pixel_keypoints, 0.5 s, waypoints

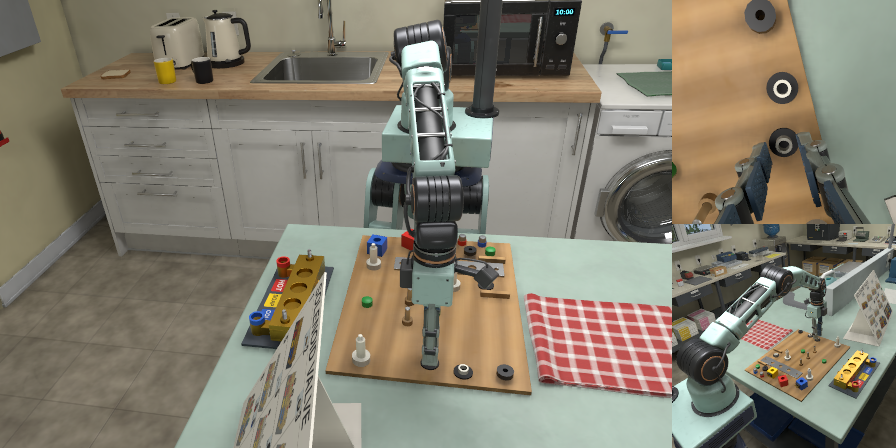R 159 205 925, 6 86 51, -19 51 -84, 29. Base. Camera 709, -5 -86 -51

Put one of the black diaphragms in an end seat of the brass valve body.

R595605507 B500500500
